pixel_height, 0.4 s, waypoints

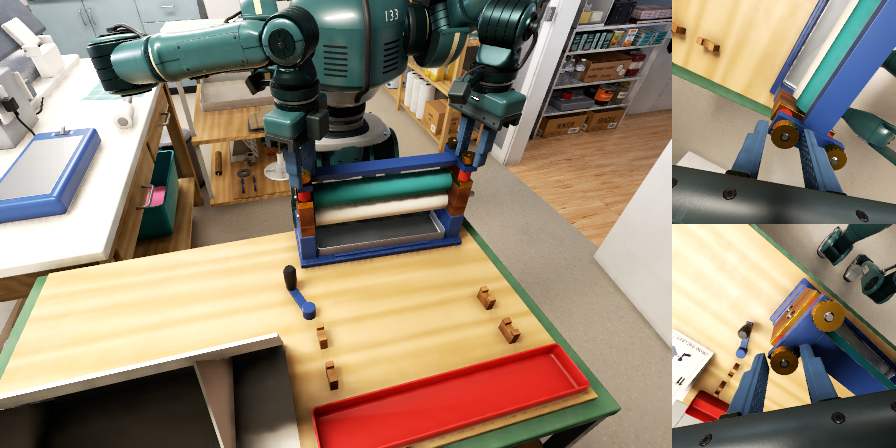R -58 330 505, 0 100 0, 43 0 90, 34. L 238 329 565, 0 100 0, -47 0 88, 34. Base. Camera 548, 0 66 75, 100 1 0

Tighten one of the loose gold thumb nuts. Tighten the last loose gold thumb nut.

R301173218500513500478 L470153219500513500478 B500500500
